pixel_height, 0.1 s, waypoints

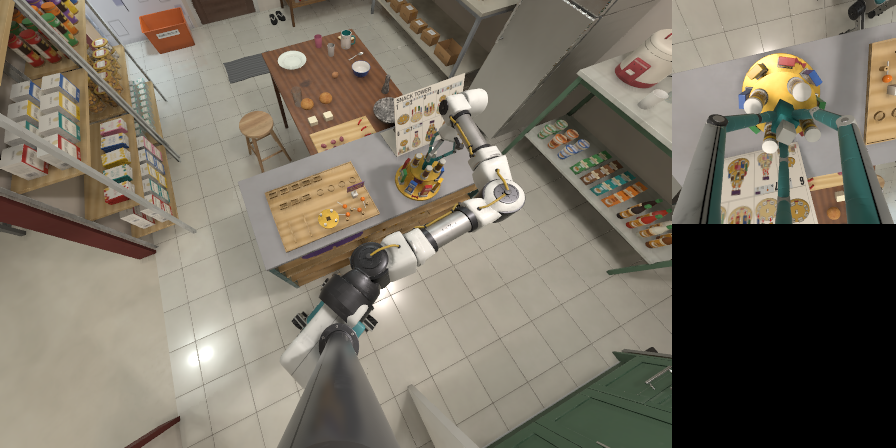R 435 839 660, -5 100 2, -95 -5 31, 30, tips 0 -19 198, 18 10 199, -21 12 199. Base. Head -50 68. Camera 1042, 0 93 37, 100 0 0

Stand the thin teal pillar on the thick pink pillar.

R431157201500500500486t500499500i500500501m500500501 B500500500 E500500
